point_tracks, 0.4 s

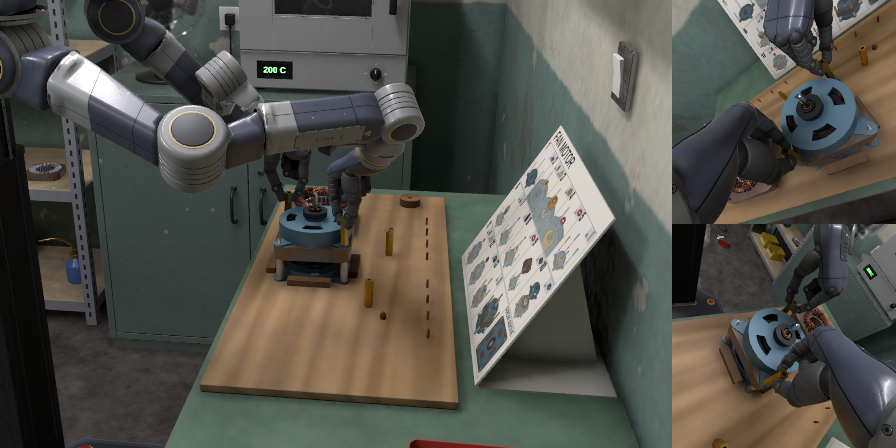R 16 -7 1330, -1 92 40, -51 -35 79, 0, tips 15 38 124, 17 60 125, 7 45 63, -10 43 56, -22 42 51. L -85 -53 1435, -2 92 38, -100 -1 -2, 0, tips 16 -36 124, 16 -58 125, 7 -45 63, -10 -43 56, -22 -42 51. Base. Camera 643, 2 -92 -39
0: (345.7, 149.8, 1.282)
1: (347.6, 220.9, 1.322)
2: (341.3, 216.8, 1.338)
3: (0.015, 0.038, 0.124)
4: (0.017, 0.060, 0.125)
5: (0.007, 0.045, 0.063)
6: (-0.010, 0.043, 0.056)
7: (-0.022, 0.042, 0.051)
10: (286.9, 128.3, 1.389)
11: (281.6, 193.2, 1.435)
12: (292.9, 193.4, 1.435)
13: (0.016, -0.036, 0.124)
14: (0.016, -0.058, 0.125)
15: (0.007, -0.045, 0.063)
16: (-0.010, -0.043, 0.056)
17: (-0.022, -0.042, 0.051)
base: (0.000, 0.000, 0.000)

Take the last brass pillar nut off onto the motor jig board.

0: (345.2, 144.2, 1.280)
1: (347.2, 215.8, 1.319)
2: (340.0, 212.0, 1.334)
3: (0.018, 0.053, 0.118)
4: (0.019, 0.044, 0.120)
7: (-0.022, 0.042, 0.050)
10: (286.2, 123.1, 1.385)
11: (281.1, 188.3, 1.431)
12: (292.3, 188.1, 1.433)
13: (0.016, -0.046, 0.121)
14: (0.017, -0.047, 0.121)
15: (0.007, -0.045, 0.062)
17: (-0.021, -0.041, 0.051)
